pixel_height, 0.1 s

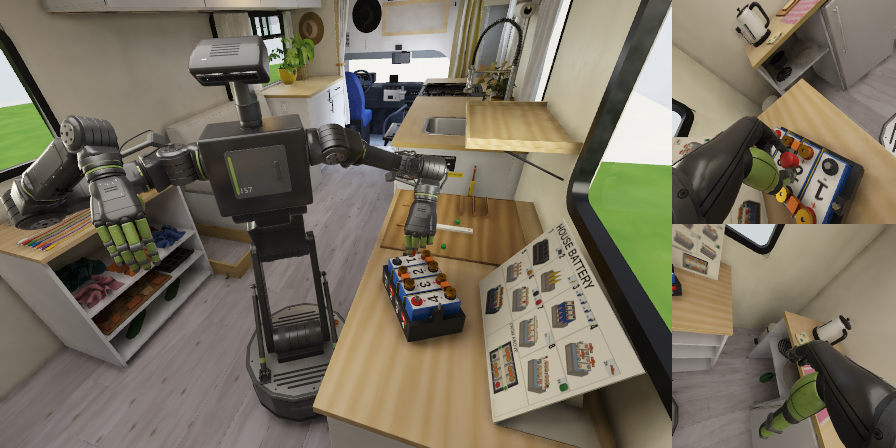R -391 344 470, -1 100 -1, 56 0 -83, 96, tips 15 -12 123, 21 106 124, 4 106 125, -13 107 122, -28 104 102. L 174 539 653, 1 100 1, 39 -1 92, 10, tips 15 -29 124, 16 -62 125, 6 -45 63, -10 -43 56, -22 -42 51. Base. Camera 726, -4 56 83, 100 7 0

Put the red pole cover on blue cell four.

R147244382500500500500t500500500 L414262185499507501490t502484496i502515495m500500500r500501500l501501500
